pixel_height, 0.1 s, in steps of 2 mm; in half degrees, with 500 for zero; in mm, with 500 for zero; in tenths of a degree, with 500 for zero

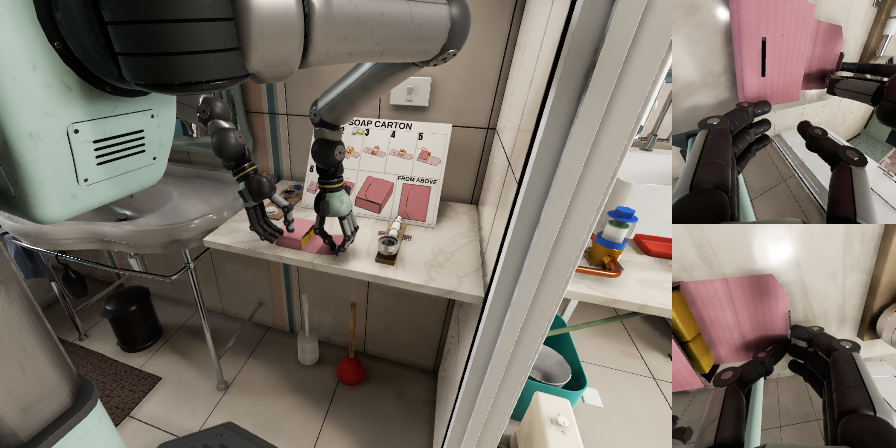R 1 441 686, 8 99 -10, 93 -11 -34, 3, tips 0 -9 142, 23 16 147, 0 11 145, -23 11 145. L -134 402 693, 49 84 -23, 80 -54 -27, 30, tips 0 25 145, 23 -23 146, 0 -23 146, -23 -23 147. Base. Camera 1326, 0 49 87, 100 0 0

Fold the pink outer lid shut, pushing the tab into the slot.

R333243443500500503506t500494503i500498500m500503501r500503501 L280230461499500500501t500499500i500491502m500500500r500500500 B500500500
